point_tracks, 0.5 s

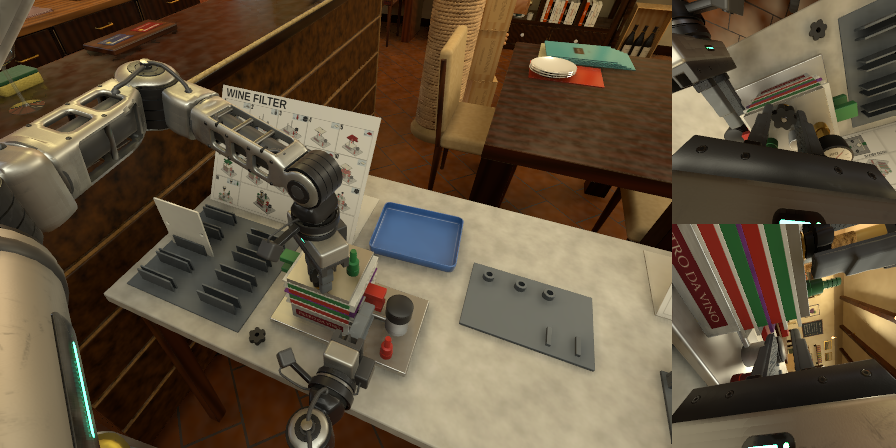R 53 157 648, 42 -64 65, -1 -72 -70, 21. L -28 91 640, 1 72 70, -51 -59 62, 31. Base. Camera 662, -1 -72 -70
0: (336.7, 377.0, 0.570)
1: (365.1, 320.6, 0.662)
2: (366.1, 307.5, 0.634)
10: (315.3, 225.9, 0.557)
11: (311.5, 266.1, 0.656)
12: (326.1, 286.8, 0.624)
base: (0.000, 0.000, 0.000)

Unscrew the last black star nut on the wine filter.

0: (336.6, 377.1, 0.570)
1: (365.1, 320.6, 0.662)
2: (366.1, 307.6, 0.634)
10: (315.2, 226.3, 0.556)
11: (312.5, 277.0, 0.639)
12: (324.5, 276.3, 0.640)
